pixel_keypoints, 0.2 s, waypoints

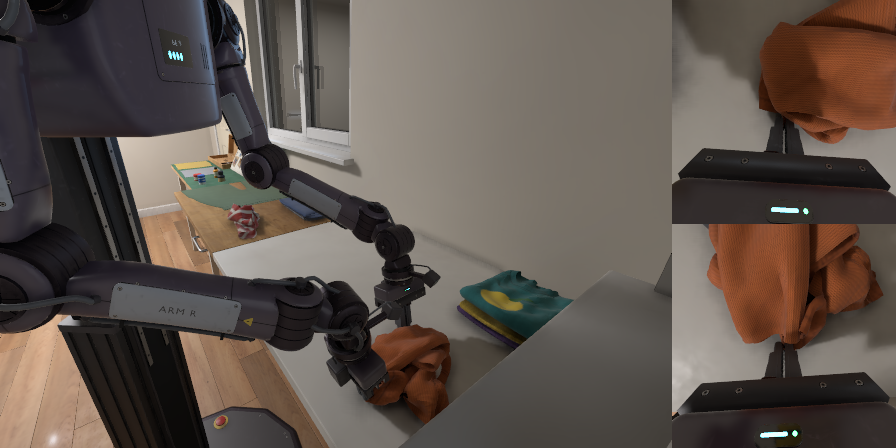R 52 300 548, 22 84 50, 56 32 -77, 3. L 155 241 687, 14 97 18, -83 22 -51, 3. Base. Camera 1305, -1 -92 -39

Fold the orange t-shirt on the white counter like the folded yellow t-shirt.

R515685501523738505532755498 L561584501562662498571654503 B500500500
